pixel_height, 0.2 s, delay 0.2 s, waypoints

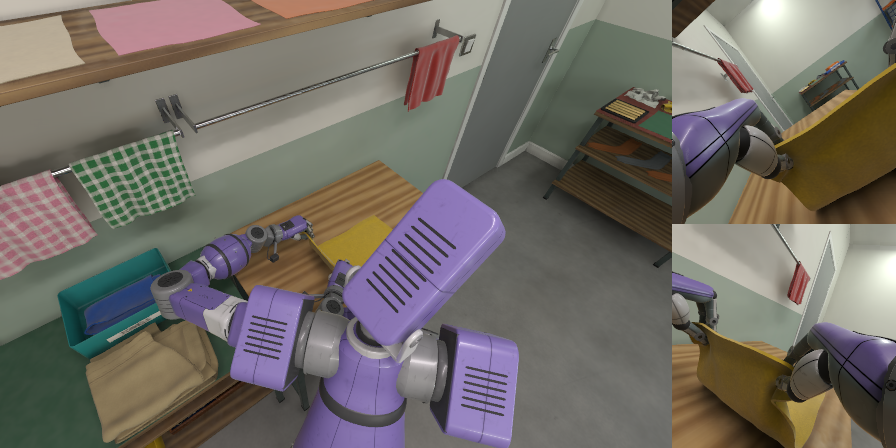R 26 922 605, -3 77 64, 46 -55 69, 0, tips 17 48 121, 22 57 126, 4 54 124, -12 49 122. L -75 921 748, 44 84 33, -67 55 -49, 0, tips 15 -42 124, 22 -51 126, 3 -49 126, -13 -47 122. Base. Camera 1052, 2 75 66, 100 -2 0

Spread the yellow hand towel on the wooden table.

R329281080501500499500t503526485i498476489m500491495r500501500 L302247082501500499500t505464479i496525487m502513492 B500500500
